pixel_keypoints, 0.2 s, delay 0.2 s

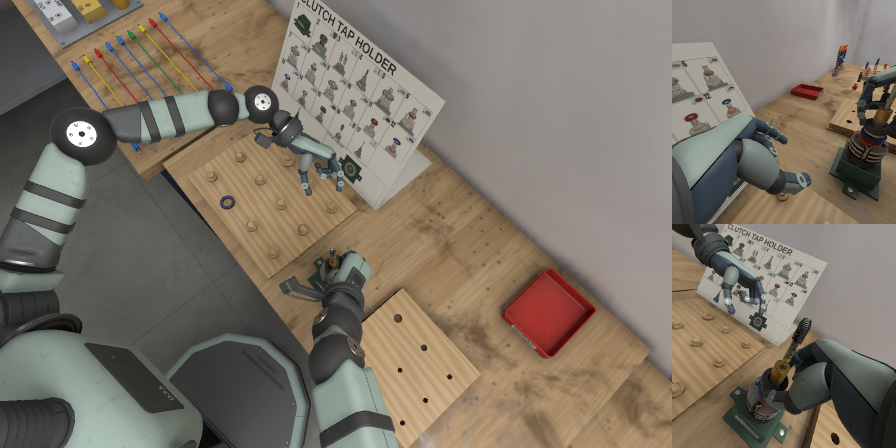R -1 80 736, -33 4 94, 67 -70 27, 16, tips 11 19 104, 13 59 105, 6 37 56, -8 34 50. L -25 -72 798, 12 92 38, -99 14 -3, 31, tips 13 -9 104, 13 -70 105, 6 -36 62, -8 -34 56. Base. Camera 847, -3 -38 -93

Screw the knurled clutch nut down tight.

R503585490492564506503560494t504520494i503479493m500500497r500501497 L479357500475447500497443500t500500500i500500500m500500500r500500500 B500500500
